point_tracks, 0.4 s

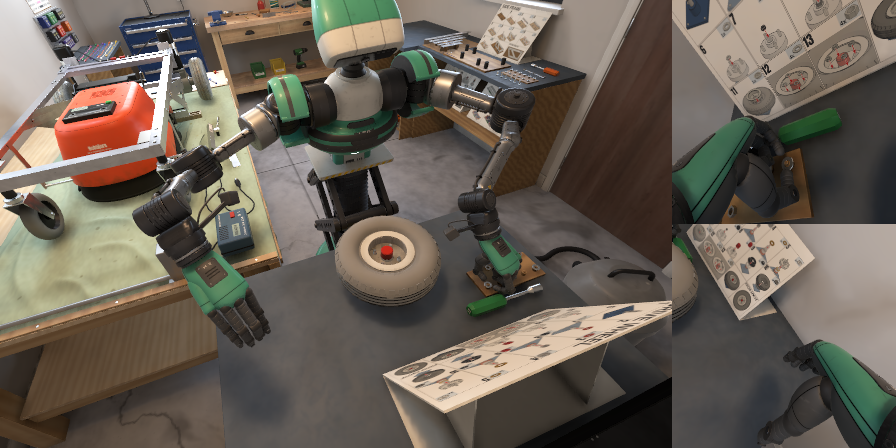R -166 160 571, 7 72 68, 73 43 -53, 95, tips 15 -8 124, 21 102 126, 4 102 125, -12 103 122, -27 100 104. L 383 152 782, 7 73 68, -56 -53 63, 11, tips 18 -29 106, 18 -65 108, 7 -44 73, -10 -41 63, -22 -40 57. Base. Camera 690, -7 -72 -69
0: (222.6, 269.9, 0.489)
1: (226.2, 293.6, 0.602)
2: (262.9, 330.1, 0.541)
3: (0.015, -0.008, 0.124)
4: (0.021, 0.102, 0.126)
5: (0.004, 0.102, 0.125)
6: (-0.012, 0.103, 0.122)
7: (-0.027, 0.100, 0.104)
10: (502.8, 252.0, 0.700)
11: (483.2, 280.2, 0.791)
12: (493.9, 288.2, 0.772)
13: (0.018, -0.029, 0.106)
14: (0.018, -0.065, 0.108)
15: (0.007, -0.044, 0.073)
16: (-0.010, -0.041, 0.063)
17: (-0.022, -0.040, 0.057)
base: (0.000, 0.000, 0.000)

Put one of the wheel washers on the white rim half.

0: (222.6, 269.8, 0.489)
1: (226.2, 293.6, 0.602)
2: (263.0, 330.1, 0.541)
3: (0.015, -0.009, 0.124)
4: (0.021, 0.102, 0.125)
7: (-0.028, 0.102, 0.104)
10: (505.8, 245.2, 0.686)
11: (485.5, 274.6, 0.777)
12: (496.6, 282.8, 0.758)
14: (0.017, -0.065, 0.107)
16: (-0.010, -0.041, 0.066)
17: (-0.021, -0.039, 0.059)
